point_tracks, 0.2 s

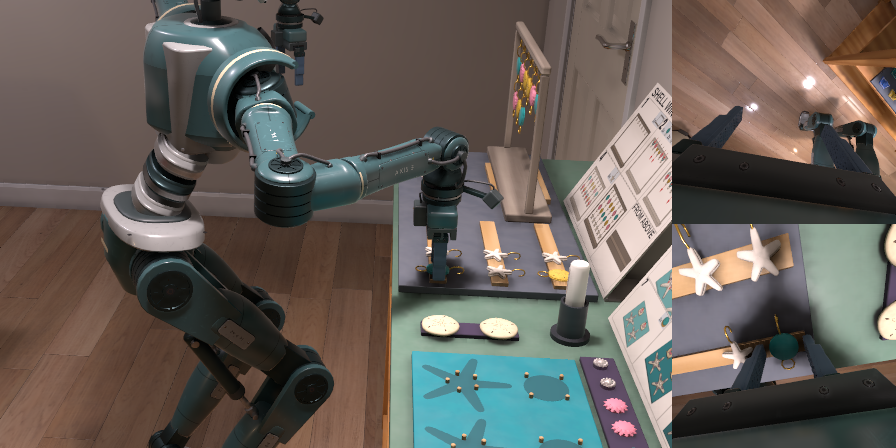R 173 68 1517, 0 90 43, -6 43 -90, 53. L -117 -377 2258, -2 91 41, 42 38 -82, 110. Base. Camera 722, 2 -91 -41
0: (440.8, 198.6, 1.466)
1: (436.2, 253.5, 1.550)
2: (438.0, 273.6, 1.485)
10: (288.8, 26.0, 2.208)
11: (298.7, 80.1, 2.204)
12: (279.3, 67.4, 2.311)
base: (0.000, 0.000, 0.000)

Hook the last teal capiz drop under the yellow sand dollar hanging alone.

0: (440.8, 200.2, 1.467)
1: (436.2, 254.9, 1.551)
2: (438.0, 275.0, 1.486)
10: (289.0, 26.0, 2.208)
11: (298.9, 80.1, 2.204)
12: (279.5, 67.4, 2.311)
